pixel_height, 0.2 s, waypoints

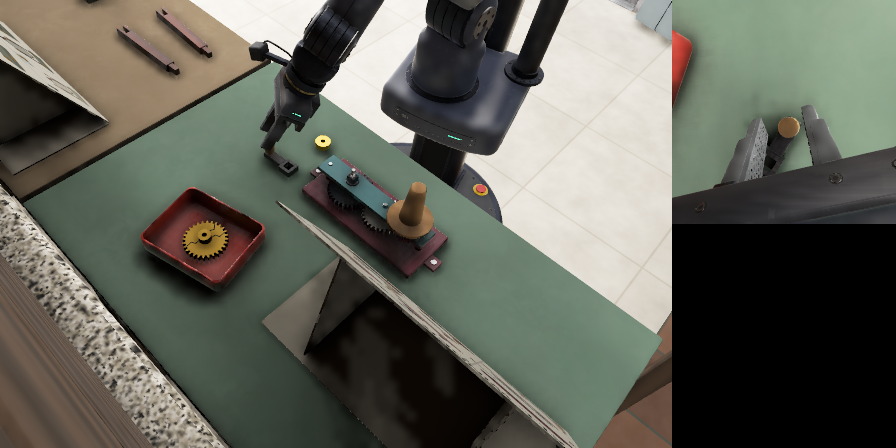R -82 703 696, -46 88 -7, -9 3 100, 35. Base. Camera 761, 5 81 58, 100 -6 0

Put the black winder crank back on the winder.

R268143033500500500500 B500500500
